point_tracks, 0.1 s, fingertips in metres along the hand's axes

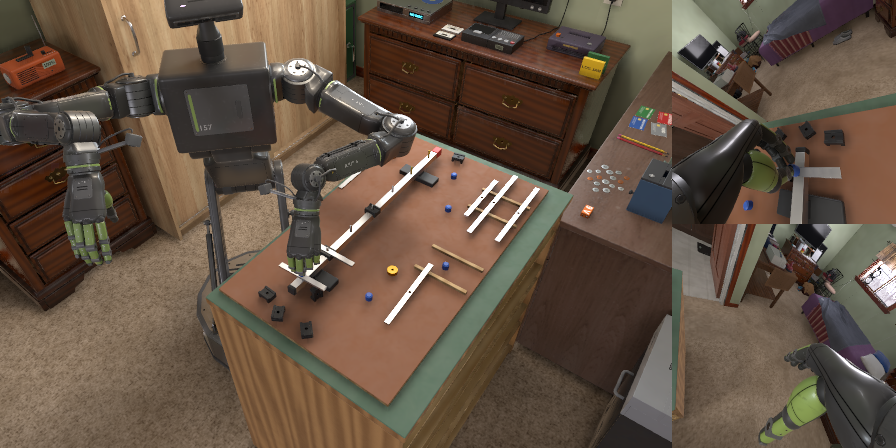R -460 27 1079, 3 72 70, 14 69 -71, 96, tips 15 -12 123, 21 106 124, 4 106 125, -13 107 122, -28 104 102. L -87 106 1283, 3 73 69, 13 -68 72, 0, tips 13 -37 124, 23 -52 124, 6 -50 124, -10 -40 63, -22 -39 57. Base. Camera 1926, -3 -72 -70
0: (87.5, 191.4, 0.996)
1: (112.7, 216.9, 1.120)
2: (103.4, 257.3, 1.038)
3 thumb: (0.015, -0.012, 0.123)
4 index: (0.021, 0.106, 0.124)
5 middle: (0.004, 0.106, 0.125)
6 ring: (-0.013, 0.107, 0.122)
7 little: (-0.028, 0.104, 0.102)
10: (295.1, 231.3, 1.200)
11: (299.9, 263.8, 1.290)
12: (298.3, 270.0, 1.276)
13 thumb: (0.013, -0.037, 0.124)
14 index: (0.023, -0.052, 0.124)
15 middle: (0.006, -0.050, 0.124)
16 ring: (-0.010, -0.040, 0.063)
17 little: (-0.022, -0.039, 0.057)
base: (0.000, 0.000, 0.000)

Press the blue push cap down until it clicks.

0: (87.8, 193.8, 0.994)
1: (113.0, 218.8, 1.119)
2: (103.7, 259.5, 1.036)
10: (295.9, 234.4, 1.204)
11: (300.6, 266.1, 1.295)
12: (299.2, 272.3, 1.281)
13 thumb: (0.016, -0.046, 0.122)
15 middle: (0.006, -0.049, 0.124)
16 ring: (-0.010, -0.040, 0.064)
17 little: (-0.021, -0.039, 0.057)
